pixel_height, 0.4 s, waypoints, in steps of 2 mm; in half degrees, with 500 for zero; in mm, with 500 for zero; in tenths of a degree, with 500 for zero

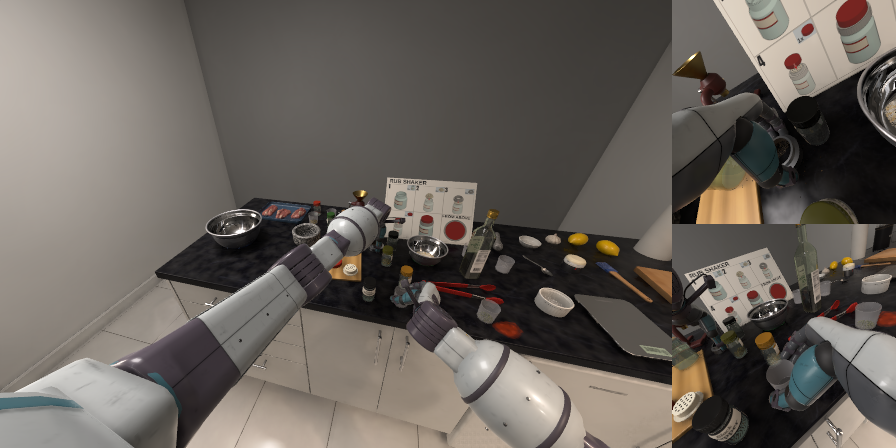R 233 592 530, -35 68 65, 88 0 48, 63, tips 21 16 154, 30 99 155, 6 99 154. L 197 621 857, 2 100 -5, -13 -5 -99, 62, tips 20 -15 153, 30 -96 155, 5 -98 155. Base. Camera 1555, 0 51 86, 100 0 0

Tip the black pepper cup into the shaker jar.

R404293481500500500501t500499500i500500500m500500500 L379245467499505500486t503463493i499523496m500514497
